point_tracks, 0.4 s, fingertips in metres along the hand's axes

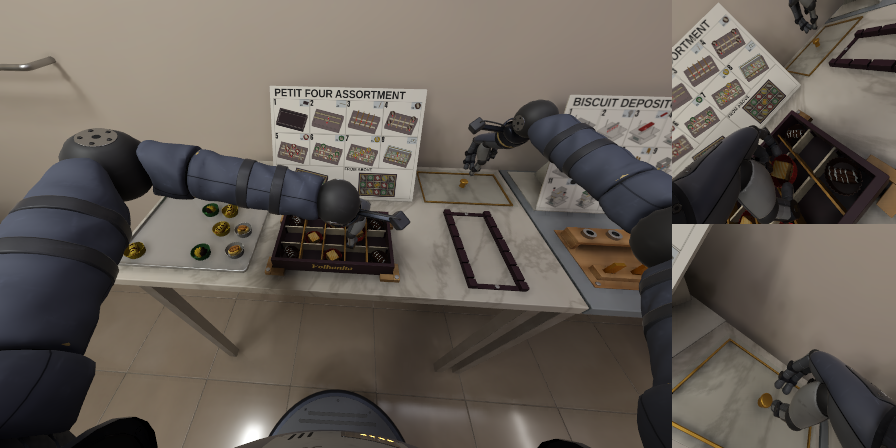R 404 -166 707, 0 67 75, 7 -74 66, 14, tips 15 32 124, 24 62 125, 7 61 125, -10 40 66, -21 39 59. L 52 26 584, 0 67 75, -33 70 -63, 24, tips 16 -20 106, 17 -74 108, 6 -45 65, -10 -42 58, -22 -41 52. Base. Head 2 48. Camera 490, 0 -67 -74
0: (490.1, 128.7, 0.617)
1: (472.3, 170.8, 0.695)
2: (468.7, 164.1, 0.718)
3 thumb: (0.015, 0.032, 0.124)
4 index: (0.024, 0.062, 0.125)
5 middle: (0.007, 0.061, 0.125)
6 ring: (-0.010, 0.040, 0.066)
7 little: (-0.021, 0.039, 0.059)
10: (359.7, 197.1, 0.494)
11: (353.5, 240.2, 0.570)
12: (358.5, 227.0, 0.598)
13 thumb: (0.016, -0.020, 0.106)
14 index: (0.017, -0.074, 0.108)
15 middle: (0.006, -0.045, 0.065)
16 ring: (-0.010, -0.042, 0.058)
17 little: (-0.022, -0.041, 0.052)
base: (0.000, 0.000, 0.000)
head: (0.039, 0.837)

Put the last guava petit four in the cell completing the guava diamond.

0: (490.0, 128.6, 0.617)
1: (472.2, 170.8, 0.695)
2: (468.6, 164.1, 0.718)
4 index: (0.024, 0.062, 0.126)
10: (358.4, 201.7, 0.502)
11: (353.3, 241.7, 0.581)
12: (356.3, 232.9, 0.600)
13 thumb: (0.016, -0.023, 0.106)
14 index: (0.016, -0.071, 0.107)
15 middle: (0.006, -0.044, 0.065)
17 little: (-0.021, -0.040, 0.053)
